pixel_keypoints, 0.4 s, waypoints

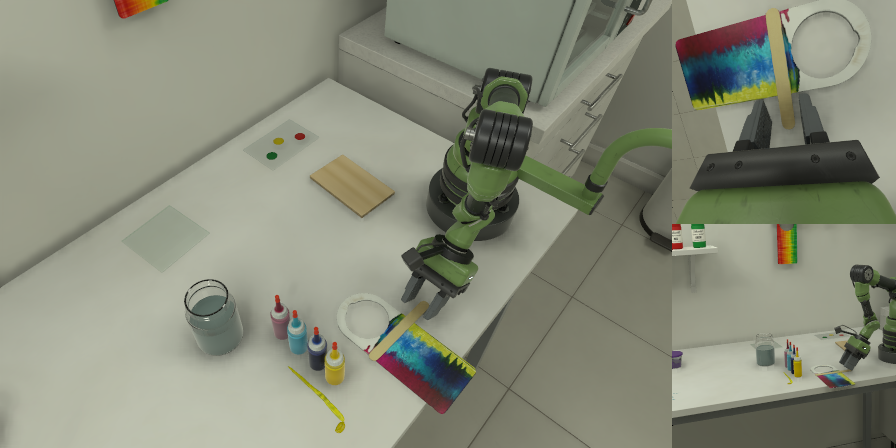R 146 133 859, -40 84 36, -72 -53 45, 37. Camera 775, 0 -64 -76

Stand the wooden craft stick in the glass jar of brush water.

R617533511595632512571605509
